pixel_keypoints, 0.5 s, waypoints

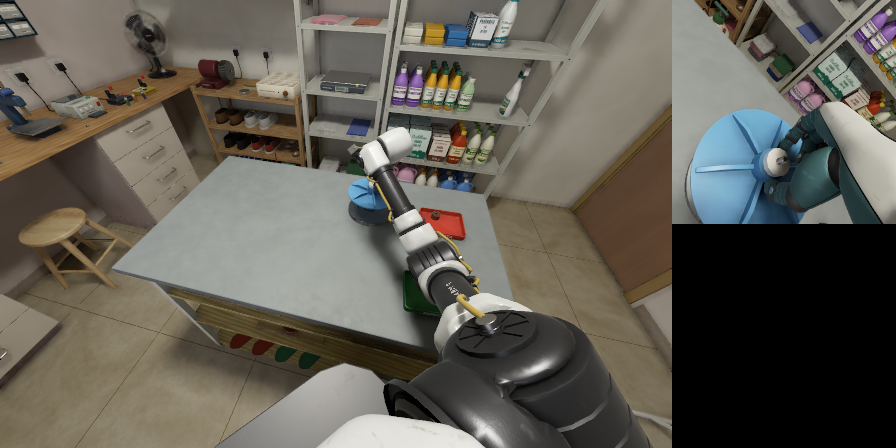R 130 -137 809, -1 69 72, 0 -72 69, 22, tips 14 21 125, 15 73 125, 7 43 74, -10 41 65, -22 39 59. Base. Head -33 45. Camera 1460, 1 -69 -73

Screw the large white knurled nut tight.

R542391501537443506536435496t501511500i500490500m500500501r500500500l500500500 B500500500
